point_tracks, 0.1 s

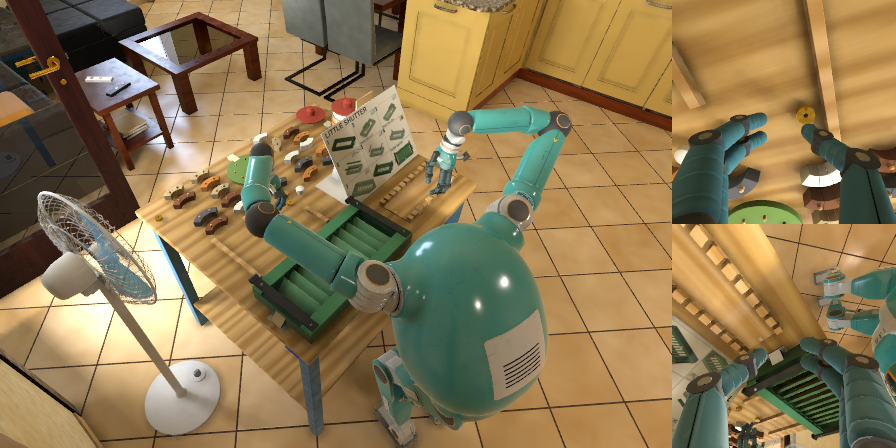R 315 -127 1393, -19 70 69, 29 71 -64, 36, tips 0 -27 145, 12 26 146, -12 26 146. L -227 -57 1489, 1 68 74, -87 37 -33, 37, tips 0 28 146, 12 -26 146, -12 -26 146. Base. Camera 1122, 0 -67 -74
0: (444.9, 154.4, 1.310)
1: (427.8, 178.6, 1.411)
2: (435.2, 189.8, 1.375)
3: (0.000, -0.027, 0.145)
4: (0.012, 0.026, 0.146)
5: (-0.012, 0.026, 0.146)
10: (265.7, 180.9, 1.401)
11: (262.5, 209.6, 1.480)
12: (277.5, 203.8, 1.499)
13: (0.000, 0.028, 0.146)
14: (0.012, -0.026, 0.146)
15: (-0.012, -0.026, 0.146)
base: (0.000, 0.000, 0.000)

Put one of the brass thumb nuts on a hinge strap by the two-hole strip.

0: (444.8, 154.5, 1.310)
1: (427.7, 178.6, 1.411)
2: (435.2, 190.0, 1.375)
3: (0.000, -0.028, 0.145)
10: (264.1, 181.5, 1.399)
11: (260.5, 209.3, 1.481)
12: (276.5, 205.3, 1.494)
